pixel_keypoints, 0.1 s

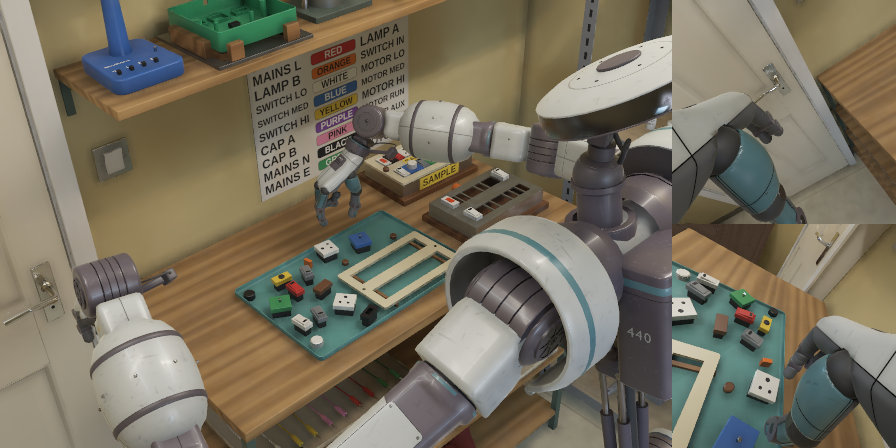R 5 -21 2051, 5 83 56, -90 28 -33, 36, tips 21 19 153, 21 97 154, 9 55 92. L -386 219 1422, 5 83 56, 65 40 -65, 119, tips 21 14 152, 30 -130 154, 6 -130 154. Base. Camera 1249, -5 -83 -56

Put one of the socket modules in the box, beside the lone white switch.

R487441497501495499479508496t500500500i500501500m499499499 L264606500298716500261657500 B500500500
